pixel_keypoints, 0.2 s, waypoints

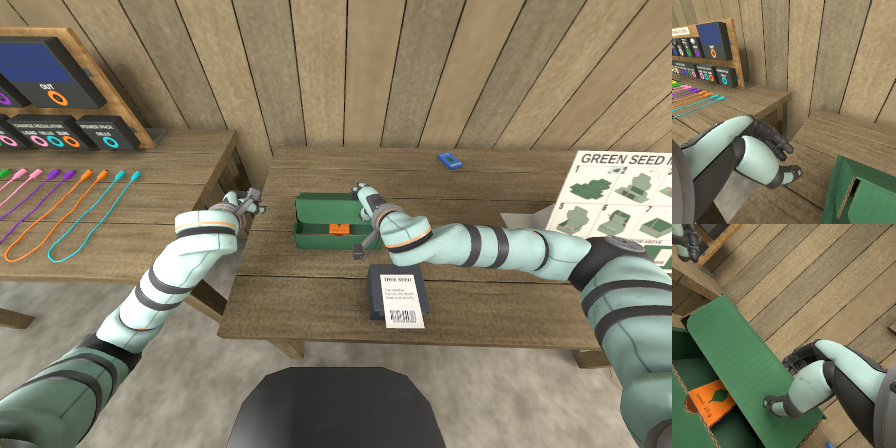R 55 -43 544, -16 12 98, -25 -96 8, 35, tips 12 17 104, 18 65 105, 3 63 104. L -176 -44 521, 46 0 89, 76 52 -40, 17, tips 12 -25 104, 18 -54 105, 3 -54 105. Base. Head 0 44. Camera 557, 0 -61 -80

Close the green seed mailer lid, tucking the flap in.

R538454504525486504519458502t501501500i500497500m500499500 L375463501430477498418464504t499500500i500500500m500501499 B500500500
